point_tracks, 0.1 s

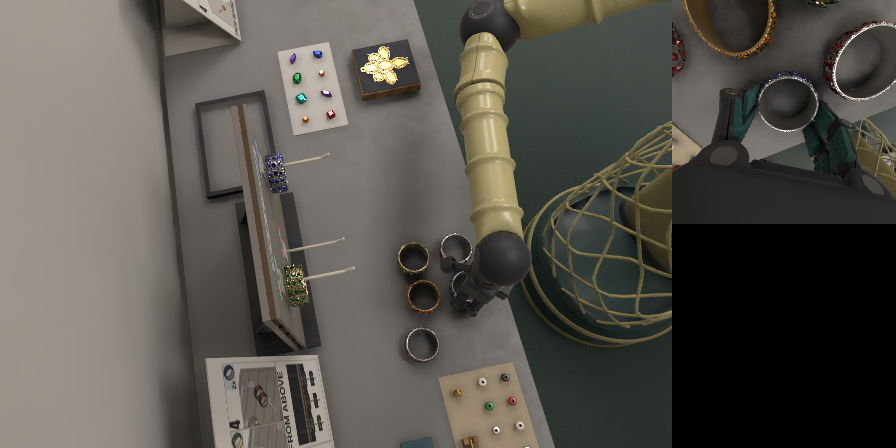R 276 134 1047, 5 34 94, 55 -79 25, 67. Base. Camera 1063, -4 -34 -94
0: (485.6, 275.0, 0.934)
1: (461.6, 307.6, 1.036)
2: (482.7, 271.8, 1.058)
base: (0.000, 0.000, 0.000)

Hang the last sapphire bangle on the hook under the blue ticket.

0: (486.6, 272.0, 0.923)
1: (462.7, 304.2, 1.025)
2: (482.3, 270.8, 1.047)
